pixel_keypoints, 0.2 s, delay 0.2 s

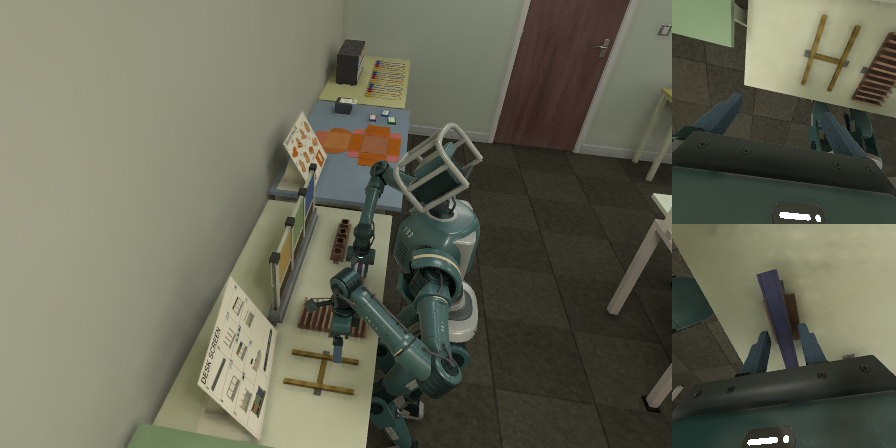R 93 202 1932, -5 81 58, -99 -13 10, 39. L 13 311 1265, -5 81 58, 16 -57 81, 110. Base. Camera 1342, 5 -81 -58

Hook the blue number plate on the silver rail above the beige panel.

R524538500524573501520572499 L507625500 B500500500
